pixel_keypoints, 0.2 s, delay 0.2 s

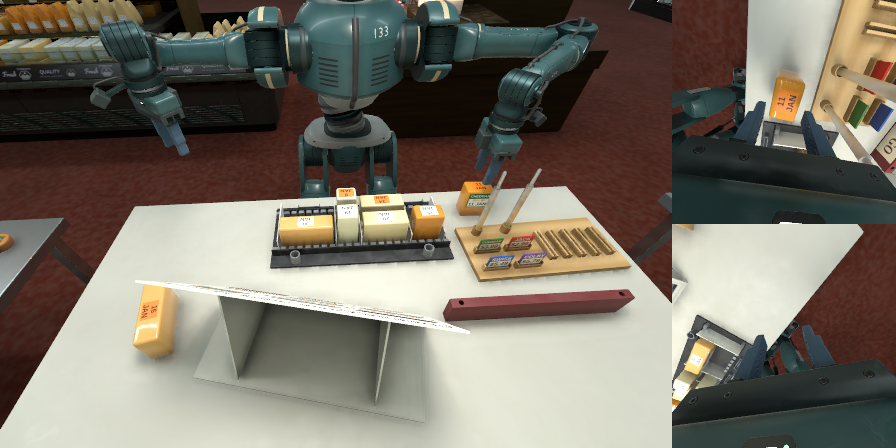R -366 -180 681, 3 68 73, -79 -43 44, 49. L 371 -129 749, 2 68 73, 1 73 -68, 49. Base. Camera 595, -2 -69 -73

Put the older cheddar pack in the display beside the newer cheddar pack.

R315302500 L660376531648452524638424530
